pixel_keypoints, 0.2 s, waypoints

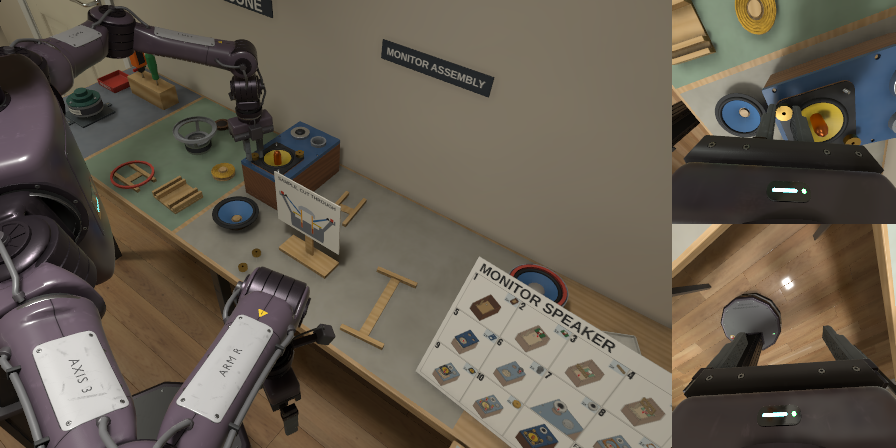R -100 291 814, -2 70 71, 45 64 -62, 110. L -230 -197 1352, -2 70 71, 87 -33 35, 22. Base. Camera 979, 2 -70 -71

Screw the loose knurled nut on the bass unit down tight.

R435702500 L414340500424396494412395505 B499500500
